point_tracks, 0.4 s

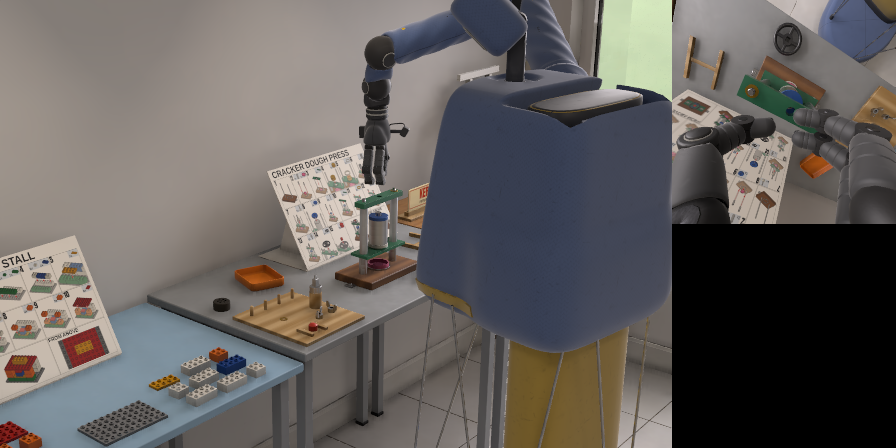R 116 -115 2887, 3 95 32, -26 32 -91, 20, tips 0 -22 159, 15 20 160, -15 21 160. Base. Camera 1815, 0 -95 -32
0: (376.7, 137.7, 2.848)
1: (379.2, 178.7, 2.905)
2: (376.0, 182.7, 2.869)
3: (0.000, -0.022, 0.159)
4: (0.015, 0.020, 0.160)
5: (-0.015, 0.021, 0.160)
base: (0.000, 0.000, 0.000)

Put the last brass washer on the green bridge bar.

0: (349.2, 148.9, 2.778)
1: (351.7, 190.6, 2.835)
2: (348.3, 195.0, 2.798)
4: (0.015, 0.021, 0.160)
